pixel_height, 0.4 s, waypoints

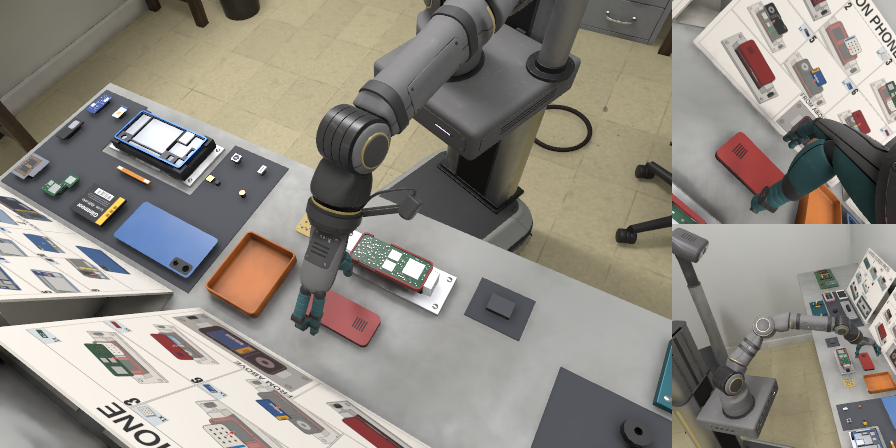R -61 573 264, 0 100 0, -52 0 -85, 77, tips 13 -5 104, 17 86 105, 3 85 105. Base. Camera 626, -8 83 55, 100 9 0

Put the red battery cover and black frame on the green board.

R331302032500500500479t500510500i501487500m500488500 B500500500
